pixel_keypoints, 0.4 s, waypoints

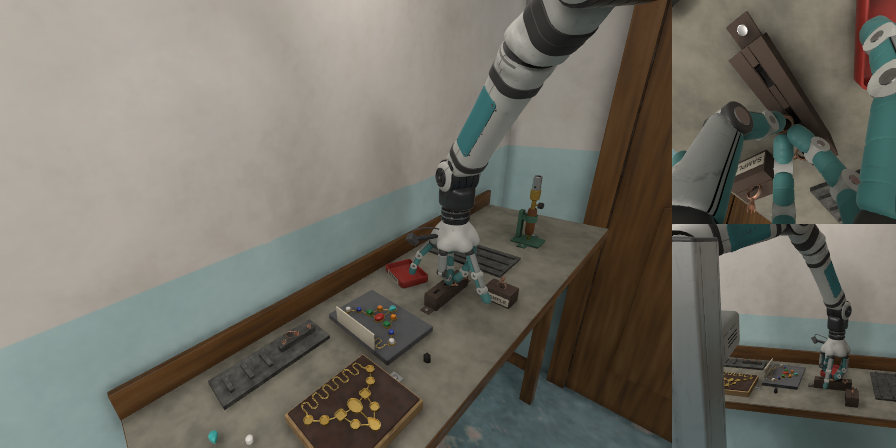R 277 128 766, 9 92 39, 72 -33 61, 7, tips 0 -12 145, 90 -29 144, 7 9 145, -7 9 145, -95 -31 143. Base. Camera 501, -9 -91 -40

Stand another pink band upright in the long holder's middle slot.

R616512501610584499617575505t500495501i515495492m503505501r497505501l483494487 B500500500
